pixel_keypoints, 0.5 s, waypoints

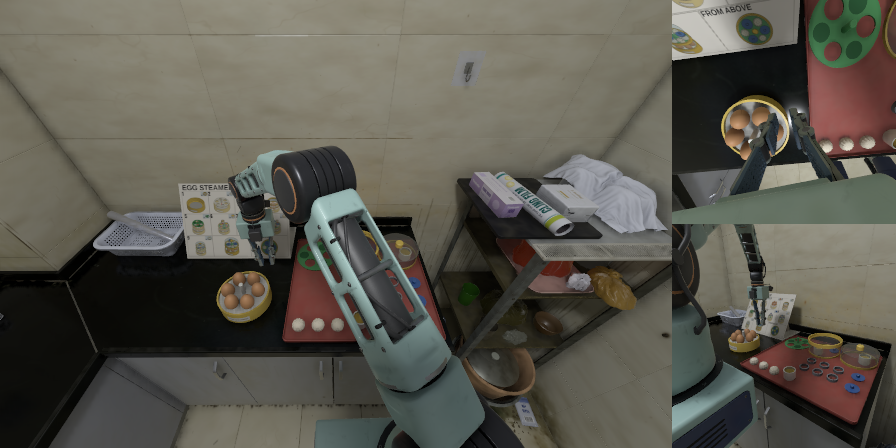R -230 114 805, 0 75 66, 99 -10 11, 22. Base. Camera 764, 0 -75 -66

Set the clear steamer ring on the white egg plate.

R480493604476532593487529595 B500500500
